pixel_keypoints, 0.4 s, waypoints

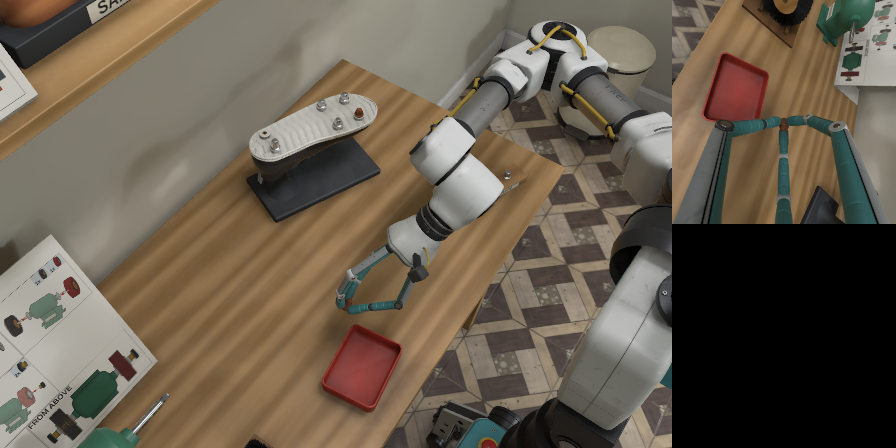R 20 133 1089, -61 63 49, -67 -73 12, 9, tips 0 -11 199, 10 6 200, -10 5 199. Base. Camera 1071, 3 -58 -81

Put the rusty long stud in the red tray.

R557641487511709484504695483t500505498i491495496m509495496 B500500500
